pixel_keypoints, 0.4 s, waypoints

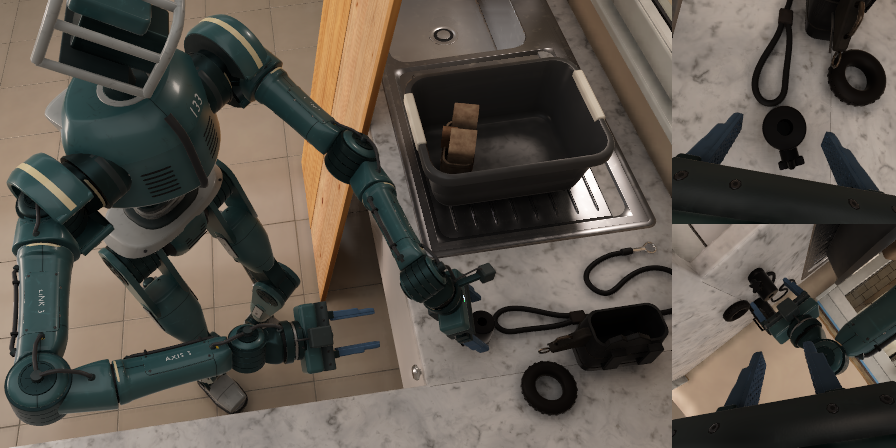R 56 177 1077, 95 -10 30, -16 -98 15, 45. L 265 183 1193, 59 44 68, 2 83 -55, 92. Camera 1180, -6 -55 -83

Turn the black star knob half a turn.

R464671500 L617617517649673527643629504
